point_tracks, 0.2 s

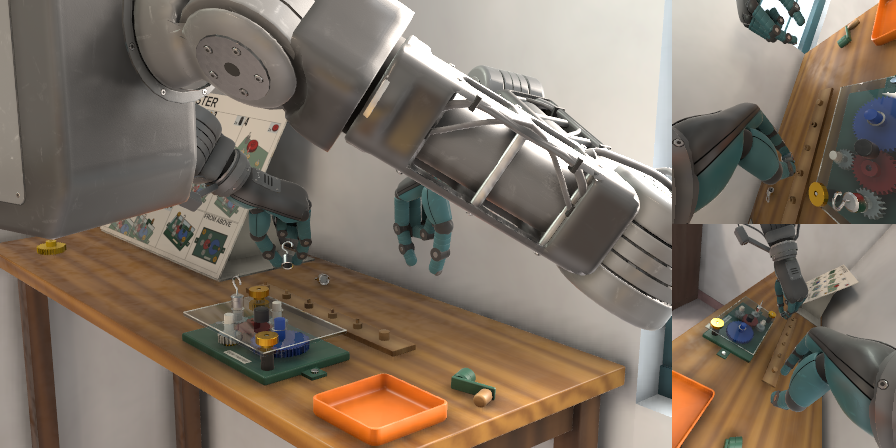R 104 42 1201, 0 97 24, -58 -19 79, 16, tips 15 25 125, 15 69 126, 6 43 74, -10 40 66. L -65 45 1362, 9 79 61, -99 11 1, 4, tips 16 -33 124, 16 -58 126, 7 -45 62, -10 -43 55. Base. Camera 1278, -1 -97 -24
0: (423.9, 158.8, 1.173)
1: (432.1, 261.2, 1.187)
2: (412.5, 254.6, 1.216)
3: (0.015, 0.025, 0.125)
4: (0.015, 0.069, 0.126)
5: (0.006, 0.043, 0.074)
6: (-0.010, 0.040, 0.066)
10: (275.6, 184.3, 1.289)
11: (278.2, 257.2, 1.362)
12: (295.9, 255.3, 1.361)
13: (0.016, -0.033, 0.124)
14: (0.016, -0.058, 0.126)
15: (0.007, -0.045, 0.062)
16: (-0.010, -0.043, 0.055)
base: (0.000, 0.000, 0.000)

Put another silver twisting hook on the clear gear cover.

0: (423.6, 158.9, 1.173)
1: (431.8, 261.3, 1.187)
2: (412.4, 254.8, 1.216)
5: (0.007, 0.044, 0.074)
6: (-0.010, 0.040, 0.065)
10: (260.5, 188.0, 1.250)
11: (266.7, 251.6, 1.339)
12: (281.6, 250.3, 1.338)
13: (0.017, -0.051, 0.117)
14: (0.019, -0.039, 0.118)
16: (-0.010, -0.042, 0.056)
